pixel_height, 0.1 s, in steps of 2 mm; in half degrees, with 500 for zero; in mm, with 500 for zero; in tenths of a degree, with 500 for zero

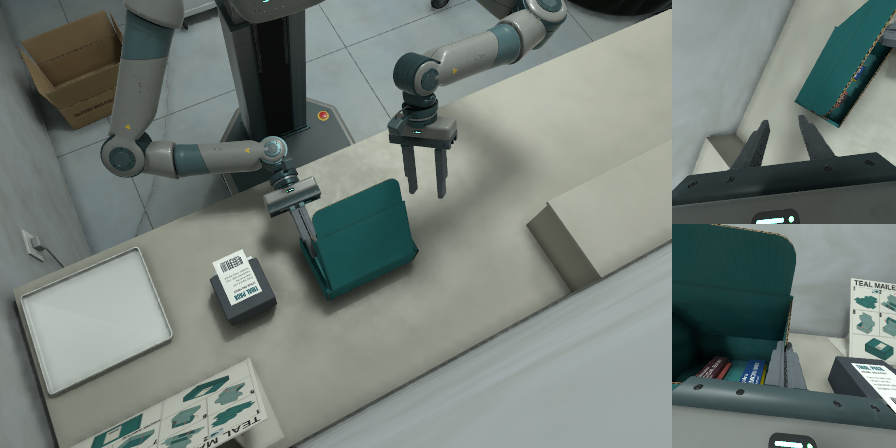R 5 1126 372, 41 14 -90, -91 3 -41, 2. L 243 990 472, 22 83 -51, -83 43 35, 54. Base. Camera 2084, 4 93 36, 100 -5 0

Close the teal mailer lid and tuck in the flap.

R315250479500500500498 L411197557530532496500 B500500500
